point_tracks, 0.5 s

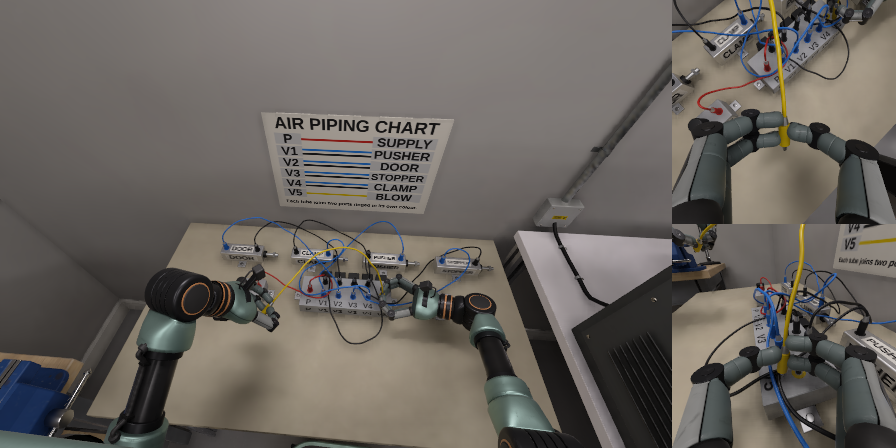R 116 184 767, -92 -10 38, 34 -71 62, 3, tips 0 -11 129, 12 9 130, -12 10 131. L -143 182 636, 38 33 86, 64 58 -51, 4, tips 0 11 128, 12 -9 130, -12 -10 130. Base. Camera 770, 0 -66 -75
0: (426.2, 302.2, 0.721)
1: (377.9, 296.6, 0.760)
2: (380.0, 289.1, 0.774)
3: (0.000, -0.011, 0.129)
4: (0.012, 0.009, 0.130)
5: (-0.012, 0.010, 0.131)
10: (231.9, 300.5, 0.533)
11: (272.4, 310.1, 0.630)
12: (266.8, 302.3, 0.642)
13: (0.000, 0.011, 0.128)
14: (0.012, -0.009, 0.130)
15: (-0.012, -0.010, 0.130)
base: (0.000, 0.000, 0.000)

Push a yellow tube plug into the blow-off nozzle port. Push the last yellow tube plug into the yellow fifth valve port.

0: (426.9, 291.3, 0.721)
1: (378.6, 285.6, 0.759)
2: (380.4, 279.1, 0.772)
3: (0.000, 0.001, 0.122)
4: (0.012, -0.001, 0.124)
5: (-0.012, -0.001, 0.124)
10: (232.0, 300.1, 0.533)
11: (272.0, 309.2, 0.632)
12: (267.3, 302.6, 0.642)
13: (0.000, -0.003, 0.118)
14: (0.012, 0.004, 0.122)
15: (-0.012, 0.004, 0.122)
